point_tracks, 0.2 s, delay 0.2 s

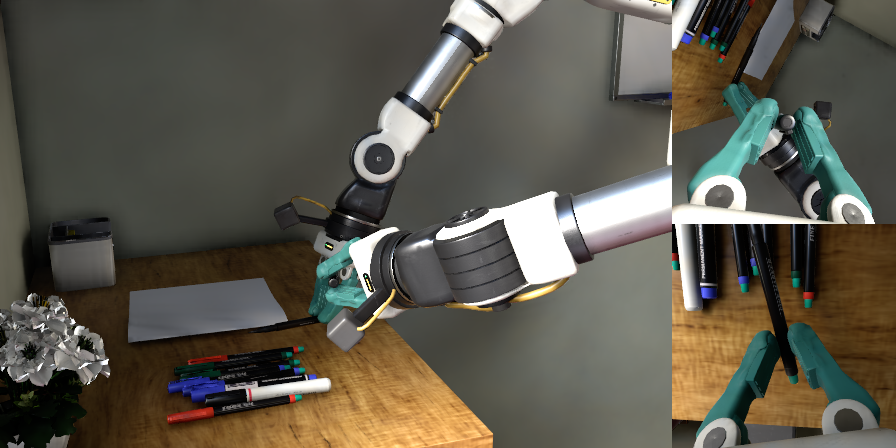R -14 105 894, -32 94 7, -51 -23 83, 7. L 1 57 736, -60 16 79, -36 -93 -8, 10. Camera 389, -2 -97 -26
0: (355.9, 215.9, 0.886)
1: (329.6, 313.2, 0.882)
2: (318.3, 305.7, 0.905)
10: (418.0, 266.5, 0.642)
11: (330.4, 266.2, 0.735)
12: (341.0, 293.7, 0.737)

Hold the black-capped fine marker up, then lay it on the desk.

0: (358.7, 197.4, 0.905)
1: (333.5, 292.6, 0.892)
2: (321.0, 288.0, 0.904)
10: (417.8, 266.7, 0.642)
11: (331.9, 270.9, 0.735)
12: (339.1, 289.4, 0.737)
